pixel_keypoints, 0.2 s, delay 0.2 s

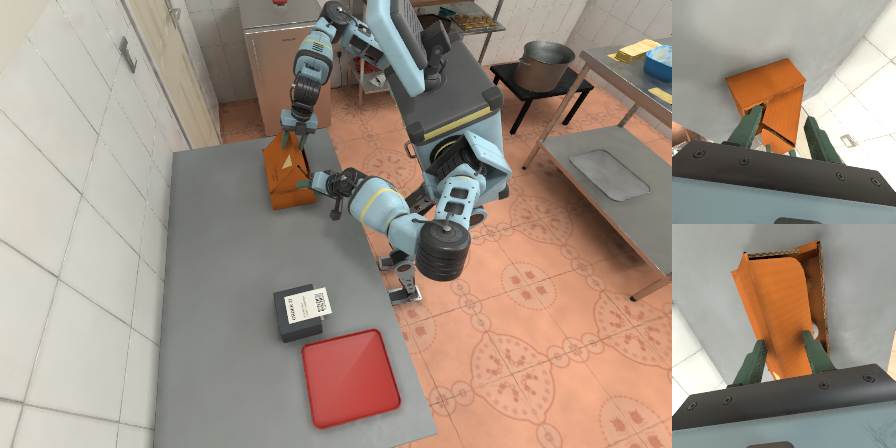R -149 -268 1125, -31 61 73, 92 1 38, 49. L -85 -111 1025, -65 -2 76, -73 -25 -64, 59. Base. Camera 911, -1 -59 -81

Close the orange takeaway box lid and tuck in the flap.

R482357555454389528472400544 L511478434473487434488496428 B500500500
